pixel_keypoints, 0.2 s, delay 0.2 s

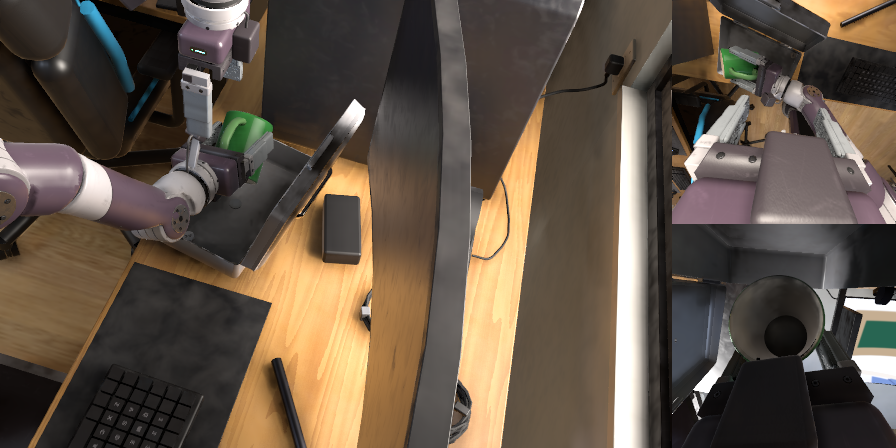R -146 -134 1110, 39 -55 74, -92 -22 32, 78. L -144 -153 860, -13 59 80, -26 76 -60, 94. Camera 1695, 13 -59 -80

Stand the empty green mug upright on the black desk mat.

R363416477427368485377359483 L379186500362357500396265500
